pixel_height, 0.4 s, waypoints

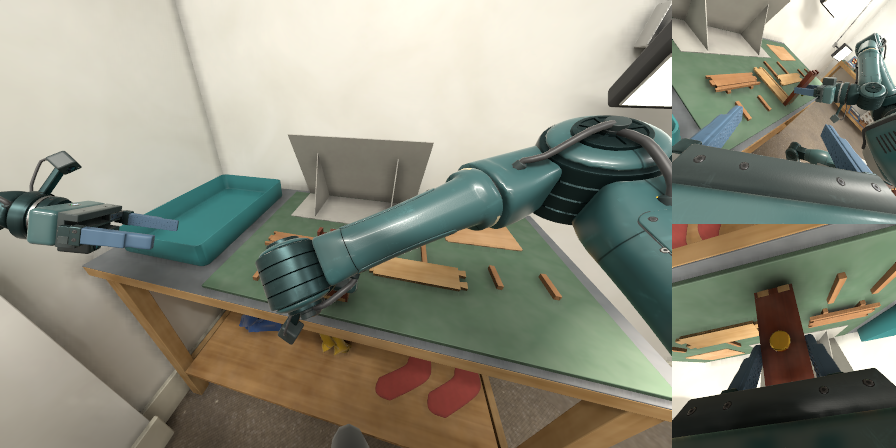R -4 296 317, 18 64 74, -97 0 24, 57. L -298 213 311, 91 35 23, 35 -33 -88, 110. Base. Camera 408, 0 53 84, 100 0 0

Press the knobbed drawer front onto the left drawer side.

R333269100500500500487 L158231195 B500500500
